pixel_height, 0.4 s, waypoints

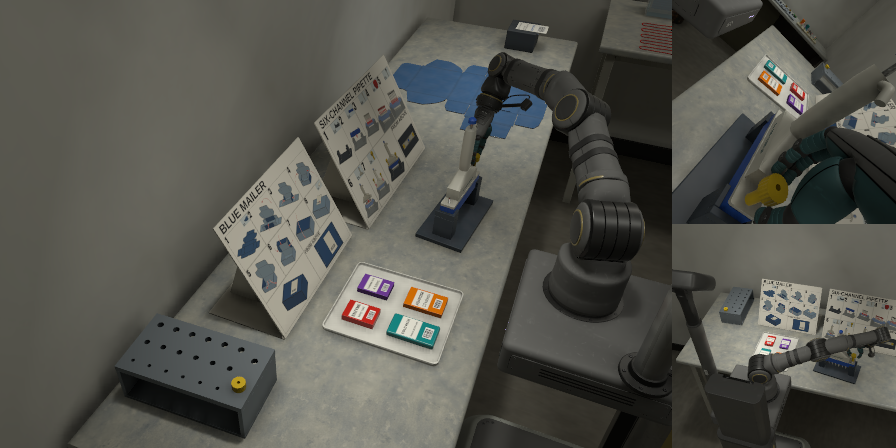R 356 838 1310, -1 100 1, -63 1 -78, 31, tips 13 17 104, 20 61 106, 6 61 106. Base. Camera 991, 1 63 78, 100 -2 0

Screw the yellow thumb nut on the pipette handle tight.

R474155153499482499499t500500500i500500500m500500500 B500500500
